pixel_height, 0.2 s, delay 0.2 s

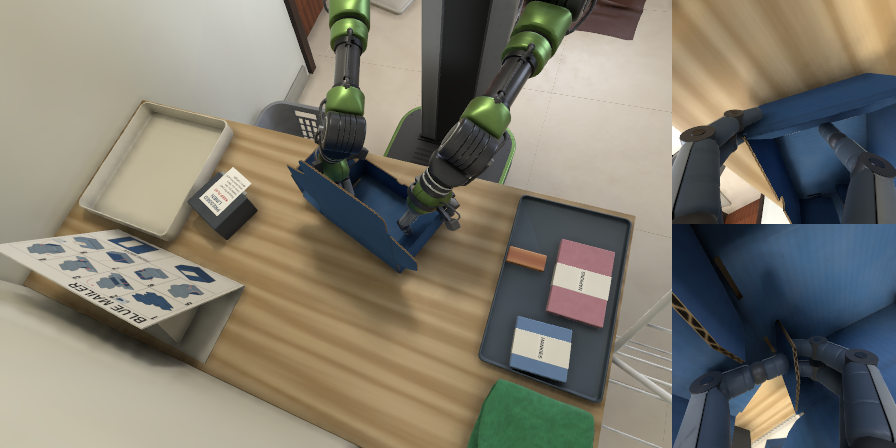R -159 853 430, -6 92 -39, 54 -30 -79, 0, tips 0 -3 122, 12 10 131, -12 10 130. L 44 825 353, -1 100 -1, -90 -1 -43, 67, tips 0 48 146, 12 -31 146, -12 -41 146. Base. Camera 884, -17 90 39, 98 19 0

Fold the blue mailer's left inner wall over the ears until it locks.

R339202018501499499500t500513493i500482489m500482490 L427221050501500499499t500497499i500493493m500498500 B500500500
